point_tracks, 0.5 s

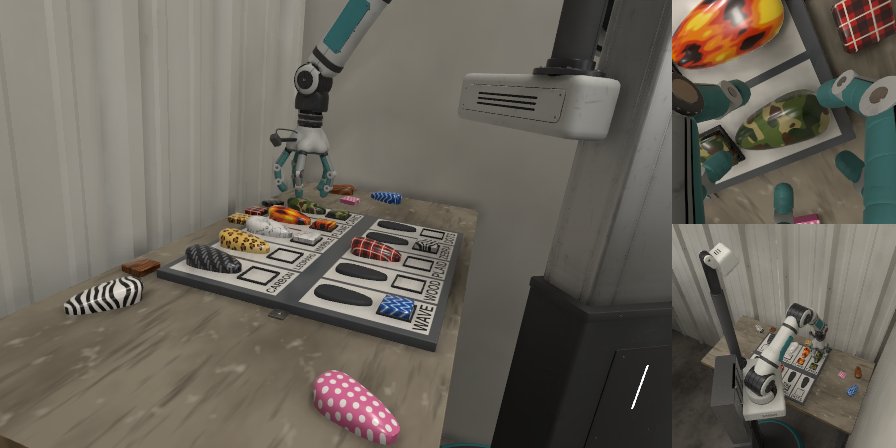R -77 -90 1090, -10 95 30, 17 -28 94, 89, tips 0 -53 146, 49 -16 146, 31 43 147, -31 42 146, -50 -16 146. Base. Camera 330, 9 -95 -31
0: (307.7, 137.4, 1.054)
1: (298.0, 191.2, 1.039)
2: (308.7, 182.1, 1.142)
3: (0.000, -0.053, 0.146)
4: (0.049, -0.016, 0.146)
5: (0.031, 0.043, 0.147)
6: (-0.031, 0.042, 0.146)
7: (-0.050, -0.016, 0.146)
base: (0.000, 0.000, 0.000)

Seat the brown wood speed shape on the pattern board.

0: (330.0, 132.4, 1.194)
1: (314.6, 178.4, 1.187)
2: (336.8, 173.7, 1.275)
3: (0.000, -0.052, 0.146)
5: (0.031, 0.042, 0.147)
6: (-0.030, 0.042, 0.147)
